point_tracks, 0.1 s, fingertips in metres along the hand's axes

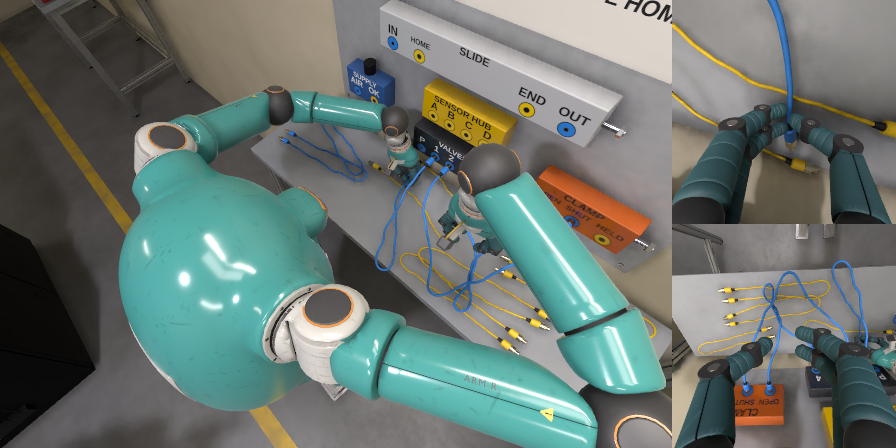R 246 28 665, 22 40 89, -69 -58 44, 25, tips 0 -21 146, 12 20 147, -12 20 147. L 217 -134 1072, 31 50 80, -76 -38 53, 0, tips 0 14 144, 12 -4 146, -12 -3 146. Base. Camera 1675, -13 -49 -86
0: (476.1, 210.0, 0.559)
1: (478.1, 245.7, 0.656)
2: (457.7, 231.2, 0.675)
3 thumb: (0.000, -0.021, 0.146)
4 index: (0.012, 0.020, 0.147)
5 middle: (-0.012, 0.020, 0.147)
10: (400.9, 151.3, 0.976)
11: (404.7, 176.9, 1.078)
12: (410.6, 179.1, 1.067)
13 thumb: (0.000, 0.014, 0.144)
14 index: (0.012, -0.004, 0.146)
15 middle: (-0.012, -0.003, 0.146)
base: (0.000, 0.000, 0.000)

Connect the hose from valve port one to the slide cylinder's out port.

0: (475.9, 210.1, 0.559)
1: (478.1, 245.9, 0.656)
2: (457.4, 231.2, 0.676)
3 thumb: (0.000, -0.022, 0.146)
10: (391.7, 153.4, 0.973)
11: (396.4, 178.8, 1.075)
12: (402.2, 180.8, 1.065)
13 thumb: (0.000, 0.011, 0.143)
14 index: (0.012, -0.001, 0.145)
15 middle: (-0.012, 0.002, 0.145)
